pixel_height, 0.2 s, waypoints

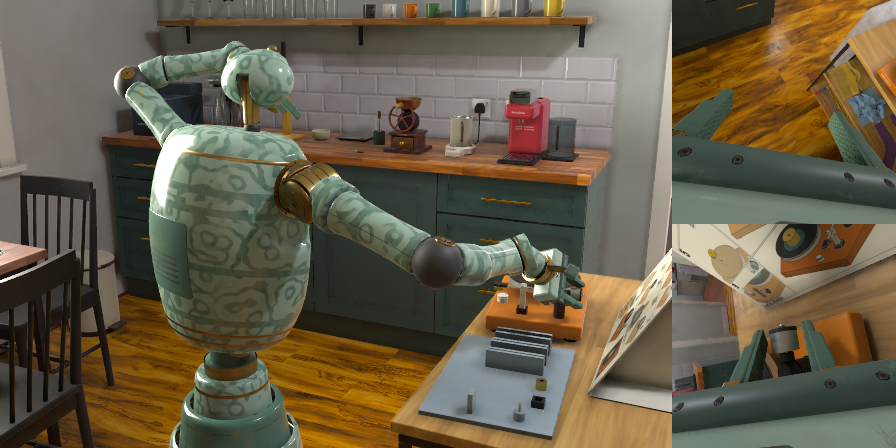R 527 621 1574, 74 57 35, -24 72 -65, 41. L -137 283 2143, 62 73 28, 41 0 -91, 110. Base. Camera 724, 0 28 96, 100 1 0

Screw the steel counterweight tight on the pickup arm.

R576293103514499495494 L288111441500500500500 B500500500
